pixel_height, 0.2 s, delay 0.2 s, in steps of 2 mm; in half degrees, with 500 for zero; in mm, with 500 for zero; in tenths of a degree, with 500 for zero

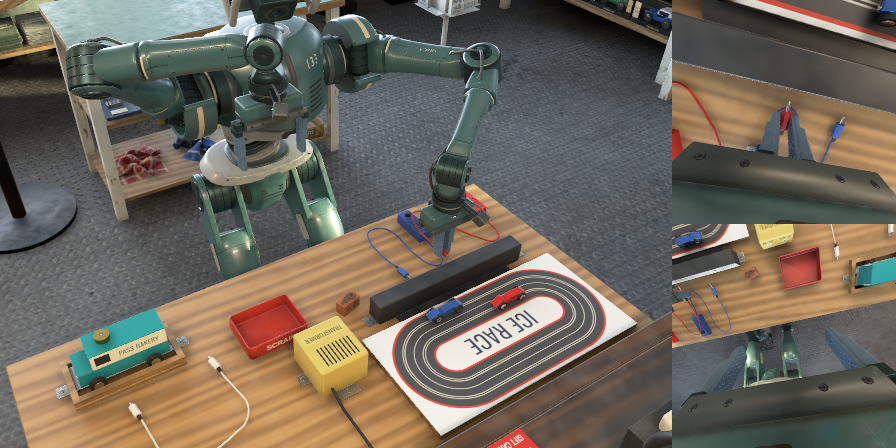R -115 680 1041, 0 100 0, -85 0 -52, 110. L 237 979 1120, 0 100 0, -85 0 -52, 12. Base. Camera 1842, 0 63 78, 100 0 0

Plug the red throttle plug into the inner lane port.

L441249430500500500488 B500500500
